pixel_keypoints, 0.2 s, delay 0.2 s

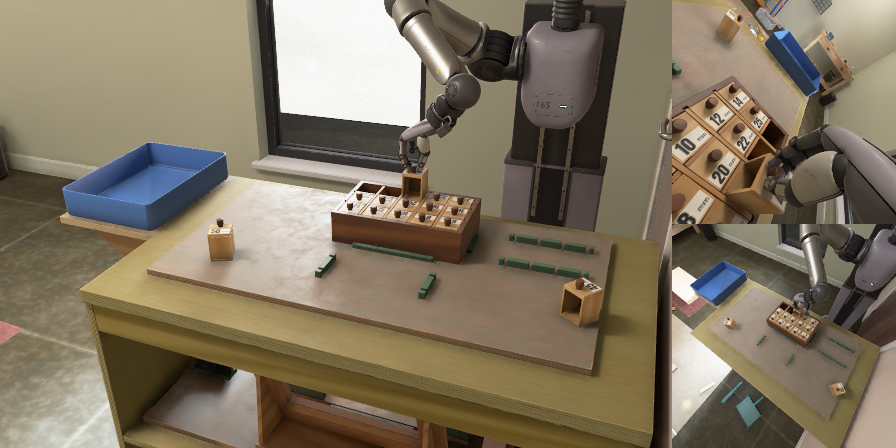R 168 -121 1453, 5 88 48, -85 -22 47, 6, tips 12 29 104, 20 48 105, 5 48 105, -8 37 47. Base. Camera 721, -3 -89 -46

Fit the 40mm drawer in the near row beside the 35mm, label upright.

R577354509580434510572431508t502517494i498493497m500491496r500500500
